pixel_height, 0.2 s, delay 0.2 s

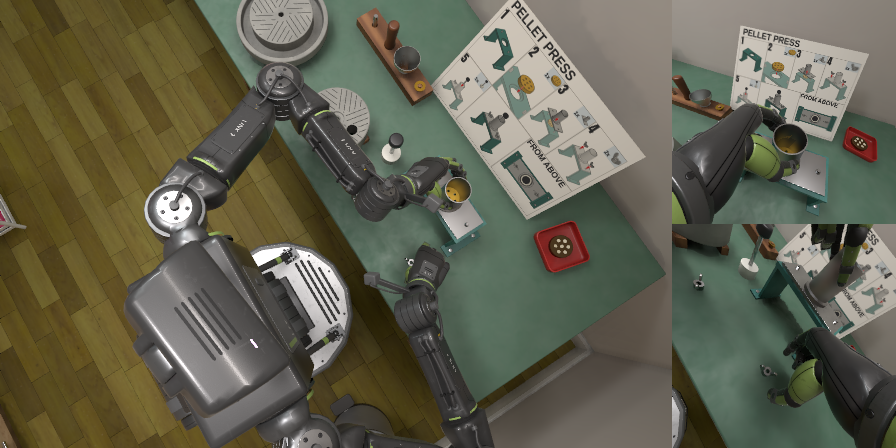R 187 1050 59, 1 100 2, 47 -2 88, 40, tips 15 9 124, 15 84 126, 6 43 74, -10 40 66, -21 39 59. L 247 927 205, 64 73 -26, -38 1 -93, 48, tips 16 -16 124, 24 -79 125, 6 -79 125, -11 -43 56, -22 -42 51. Base. Camera 1106, 0 99 14, 100 0 0

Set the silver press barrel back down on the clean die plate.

R415263056500500500501t500500500m500500500l500500501 L452190180500500501504t500503500i500497500m500497500r500500500l501500501 B500500500
